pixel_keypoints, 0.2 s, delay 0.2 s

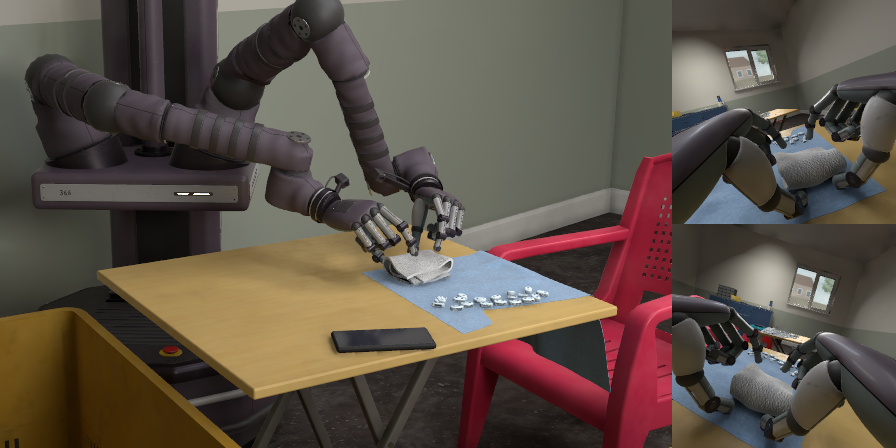R 113 58 1991, 64 77 6, 47 -32 -82, 43, tips 15 1 140, 15 83 140, 7 35 80, -9 32 70, -22 32 63. L 162 49 2023, -15 89 -43, -46 32 83, 43, tips 15 0 139, 15 -83 141, 6 -35 79, -9 -32 70, -23 -32 62. Camera 613, 1 -97 -26

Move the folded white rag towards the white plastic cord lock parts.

R522457493550541501568535503t500501500i500500500m500500500r500500500l500500499 L599439494576533501594527503t500499501i500500499m500500500r500501500l500500500
